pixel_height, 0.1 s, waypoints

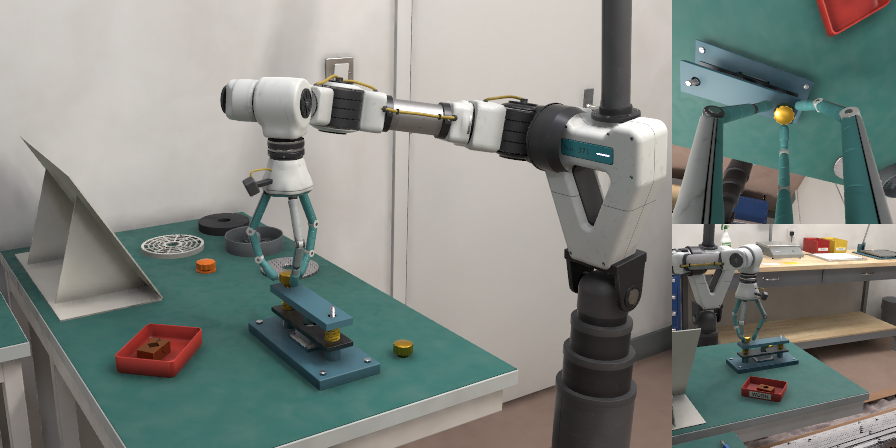R -82 495 1308, 0 100 0, -34 0 94, 40, tips 0 -26 200, 22 13 199, -23 14 199. Camera 607, 0 30 95, 100 1 0

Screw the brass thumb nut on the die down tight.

R288273113500427500500t500500500i500500500m500500500
